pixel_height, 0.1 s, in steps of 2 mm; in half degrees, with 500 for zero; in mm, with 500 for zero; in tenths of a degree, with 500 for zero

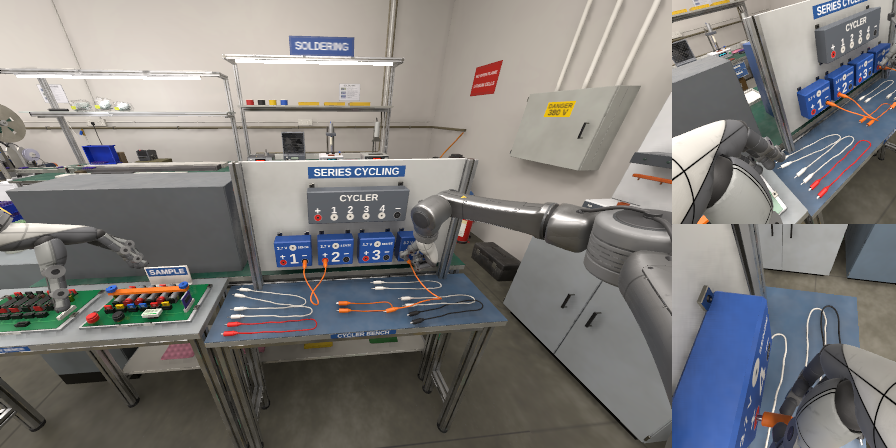R 242 446 626, -47 77 43, 81 57 -12, 0, tips 18 40 122, 19 63 122, 7 48 68, -11 46 61. L -435 282 334, 33 94 -9, -26 0 -96, 104, tips 9 10 133, 25 -112 135, 6 -113 135, -11 -113 131. Base. Camera 1342, 0 44 90, 100 0 0

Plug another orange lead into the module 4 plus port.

R406260447500500500500t503530485i506474483m500500500r500501499 L105280530 B500500500
